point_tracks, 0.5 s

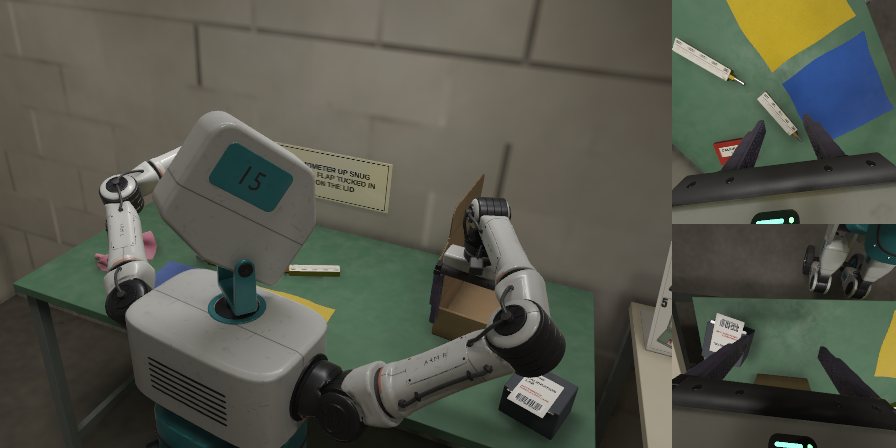R 265 210 1126, -5 88 47, -87 -27 42, 128. L -302 2 1550, -5 88 46, -74 28 -61, 69. Camera 901, 5 -88 -47
0: (475.2, 276.9, 1.070)
1: (501.3, 339.3, 1.096)
2: (431.0, 313.9, 1.157)
10: (225.5, 184.5, 1.494)
11: (213.4, 228.3, 1.523)
12: (240.7, 219.4, 1.577)

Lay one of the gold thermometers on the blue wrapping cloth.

0: (475.2, 276.9, 1.070)
1: (501.4, 339.3, 1.096)
2: (431.1, 313.9, 1.157)
10: (226.6, 200.2, 1.537)
11: (219.2, 243.6, 1.561)
12: (237.0, 232.2, 1.624)
